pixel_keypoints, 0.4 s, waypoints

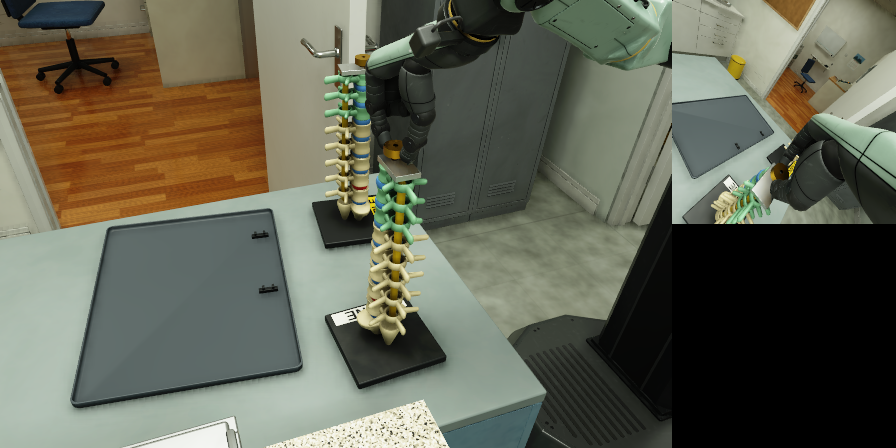R 76 -102 672, -1 79 61, -56 -51 66, 11, tips 19 35 148, 21 77 150, 9 54 76, -13 52 67. Base. Camera 686, 0 -80 -60

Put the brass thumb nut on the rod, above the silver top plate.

R567235500573389489546364510t500476504i498528503m500497504r500498504 B500500500
